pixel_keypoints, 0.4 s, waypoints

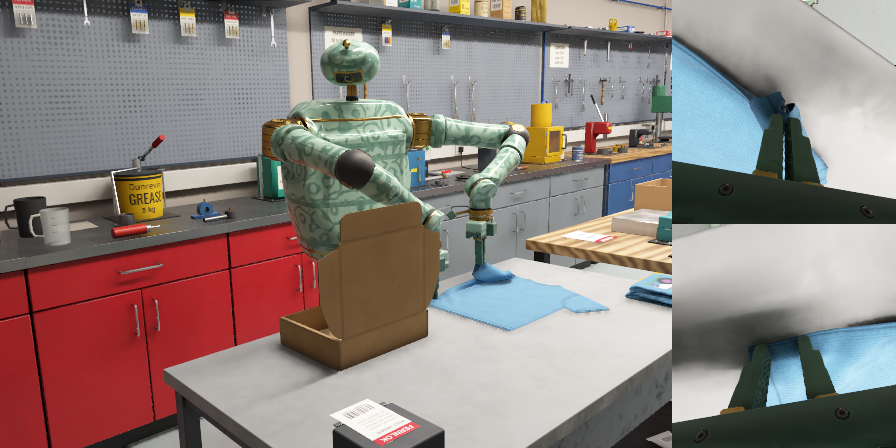R 253 196 1629, 5 98 19, 76 -16 63, 27. L 423 105 1762, 4 98 18, 55 -18 82, 4. Base. Camera 525, -4 -98 -19

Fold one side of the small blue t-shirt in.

R590544497583611496596604499 L642492500644549502640553498 B500500500
